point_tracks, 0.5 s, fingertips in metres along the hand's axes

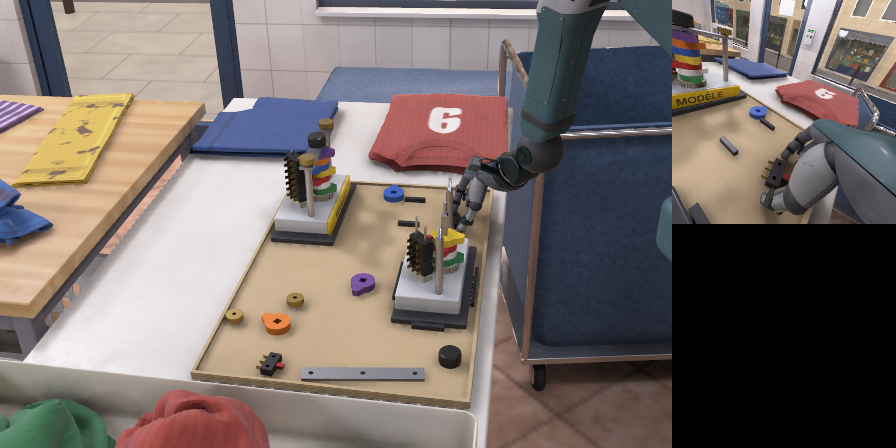R 223 -14 1519, -39 81 44, -8 -51 86, 32, tips 15 15 124, 15 80 125, 7 43 72. Base. Camera 805, -5 -86 -52
0: (488.6, 160.0, 1.465)
1: (460.8, 222.8, 1.496)
2: (455.0, 208.5, 1.541)
3 thumb: (0.015, 0.015, 0.124)
4 index: (0.015, 0.080, 0.125)
5 middle: (0.007, 0.043, 0.072)
base: (0.000, 0.000, 0.000)

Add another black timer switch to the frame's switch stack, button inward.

0: (486.9, 159.4, 1.466)
1: (460.7, 222.3, 1.498)
2: (454.8, 209.3, 1.539)
3 thumb: (0.016, 0.017, 0.124)
4 index: (0.015, 0.075, 0.125)
